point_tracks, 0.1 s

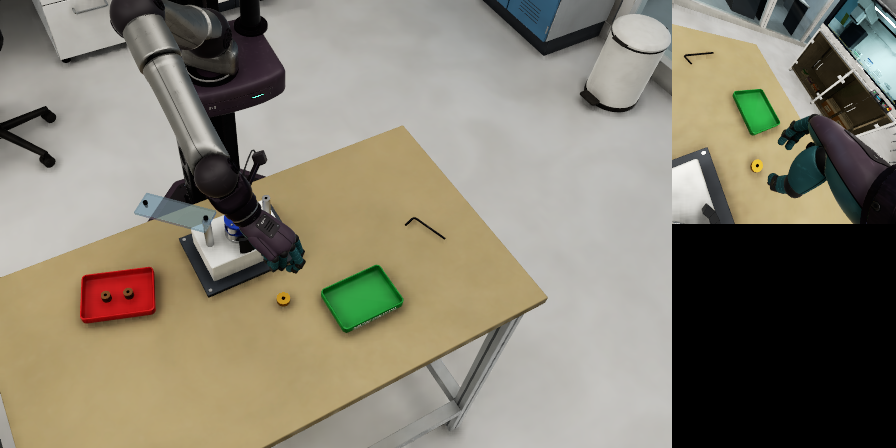R -113 68 1319, -5 58 81, 90 39 -22, 45, tips 15 15 124, 23 74 125, 6 74 125, -10 40 65, -21 39 59. Base. Camera 1255, 5 -60 -80
0: (277.0, 222.2, 1.222)
1: (264.1, 250.8, 1.326)
2: (292.7, 263.8, 1.312)
3: (0.015, 0.015, 0.124)
4: (0.023, 0.074, 0.125)
5: (0.006, 0.074, 0.125)
6: (-0.010, 0.040, 0.065)
7: (-0.021, 0.039, 0.059)
base: (0.000, 0.000, 0.000)

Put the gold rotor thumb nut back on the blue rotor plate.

0: (281.5, 241.0, 1.257)
1: (268.9, 268.5, 1.360)
2: (295.4, 280.7, 1.346)
3: (0.015, 0.018, 0.124)
4: (0.023, 0.076, 0.125)
5: (0.006, 0.076, 0.126)
7: (-0.021, 0.039, 0.060)
